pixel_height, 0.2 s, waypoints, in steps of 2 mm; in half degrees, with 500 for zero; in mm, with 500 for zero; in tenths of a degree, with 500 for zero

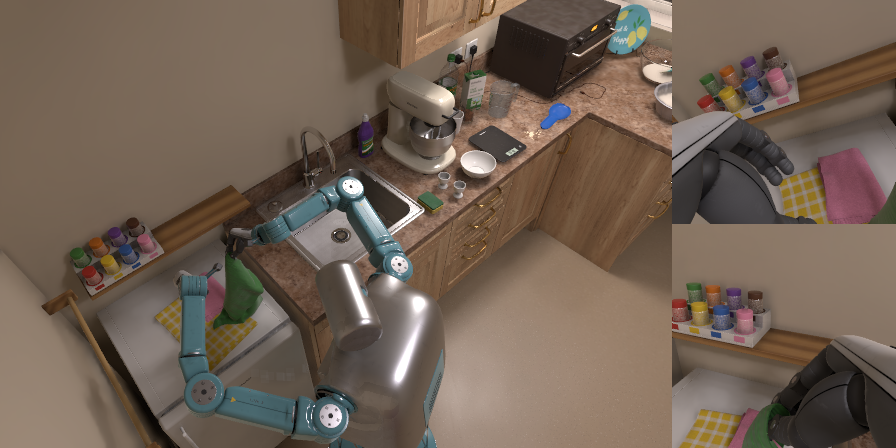R -421 1218 950, -53 78 -32, -60 -8 79, 0, tips 14 39 125, 20 48 125, 5 47 125. L -506 1226 836, 12 95 29, 87 4 -50, 45, tips 15 -17 124, 21 -77 125, 4 -76 125. Base. Camera 2399, -5 75 66, 100 6 0

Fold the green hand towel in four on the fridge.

R229254591500500500500t504521492i499486493m500493496 L197286586500500500501t500500500i500499500m500499500 B500500500
